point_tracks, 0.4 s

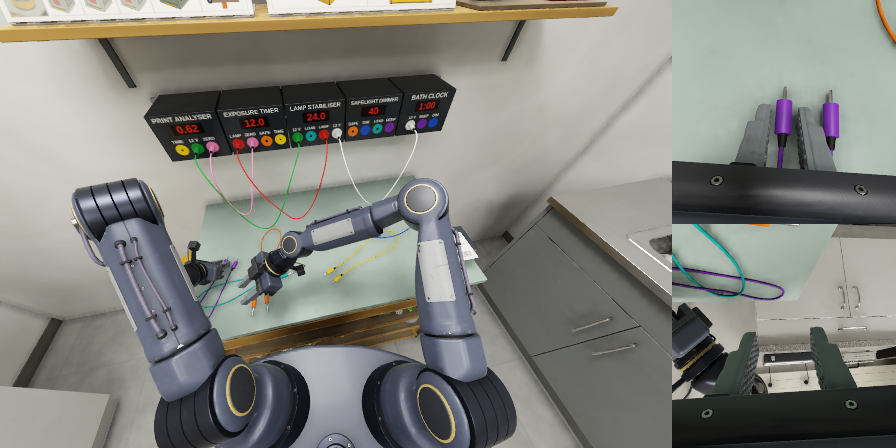R -259 194 635, -72 64 27, 40 70 -59, 42. L -415 145 823, 13 -4 99, 98 15 -12, 20. Base. Head 0 50. Camera 740, 0 -64 -77
0: (271.0, 266.9, 0.602)
1: (242.0, 282.2, 0.653)
2: (245.4, 301.6, 0.616)
10: (198.1, 270.9, 0.704)
11: (227.2, 263.6, 0.820)
12: (217.1, 261.7, 0.825)
base: (0.000, 0.000, 0.000)
head: (0.000, 0.871)

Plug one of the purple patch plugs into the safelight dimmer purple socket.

0: (271.0, 266.9, 0.603)
1: (242.0, 282.1, 0.653)
2: (245.4, 301.5, 0.616)
10: (197.9, 270.4, 0.702)
11: (224.4, 262.7, 0.819)
12: (219.4, 261.7, 0.822)
